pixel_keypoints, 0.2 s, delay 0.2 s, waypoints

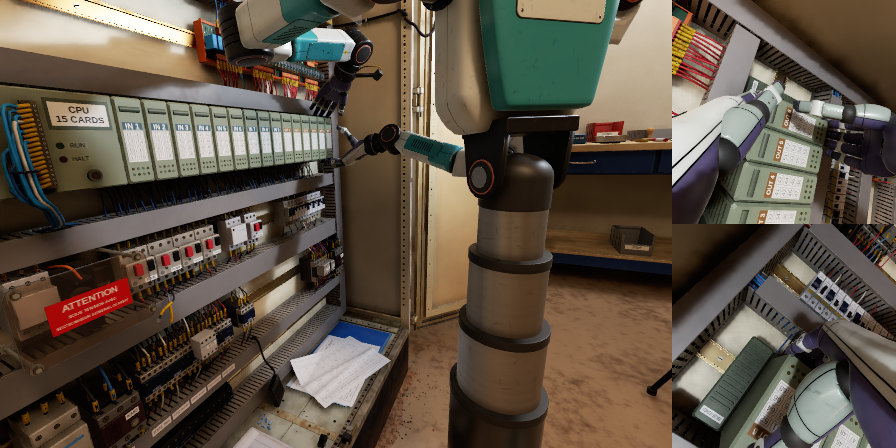R -7 -268 1066, -78 -52 35, -34 82 45, 93, tips 15 -10 122, 21 105 119, 4 107 122, -13 106 119, -28 102 98. L -12 -311 971, -22 96 19, 34 26 -90, 28, tips 56 -104 74, 25 -142 89, 4 -151 95, -17 -141 93, -39 -120 81. Camera 971, -5 -97 -24

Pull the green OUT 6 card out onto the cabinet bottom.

R525396497502352498492395495i500499501m500497501r500500500 L505303504498363506495364497t500500500i502504504m501502502r500500500l500499500
